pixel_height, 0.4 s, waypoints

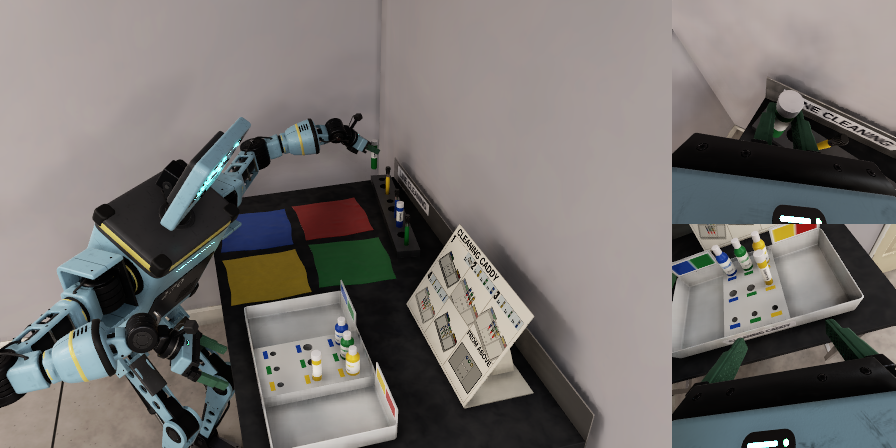R -291 1063 1085, 76 64 13, 17 0 -99, 110. L 130 1042 2233, 71 57 41, 50 0 -87, 23. Base. Camera 1216, -1 53 85, 100 2 0

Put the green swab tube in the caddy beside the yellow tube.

R221365153 L369161194499524501493 B500500500
